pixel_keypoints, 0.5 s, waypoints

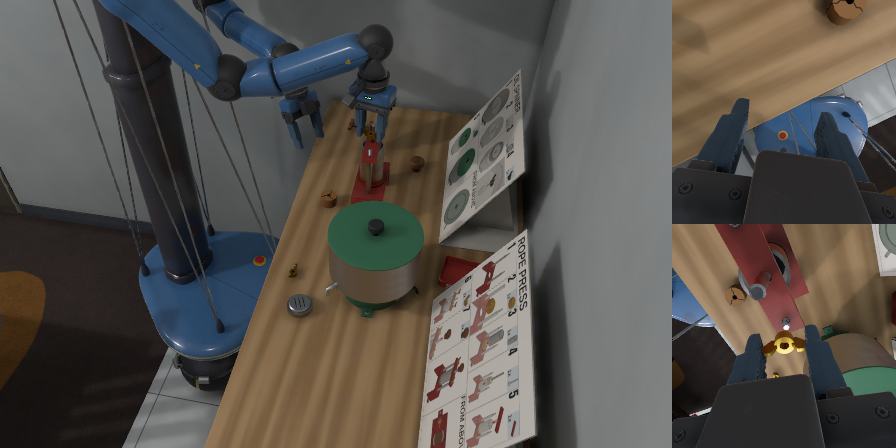R 81 -212 1371, 0 70 71, 90 31 -31, 39. L -73 -232 1611, 23 84 49, -74 48 -48, 64. Base. Camera 1083, 0 -70 -71

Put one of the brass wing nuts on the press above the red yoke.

R536297502529362497537365506 L461309500460381500484362500 B500500500
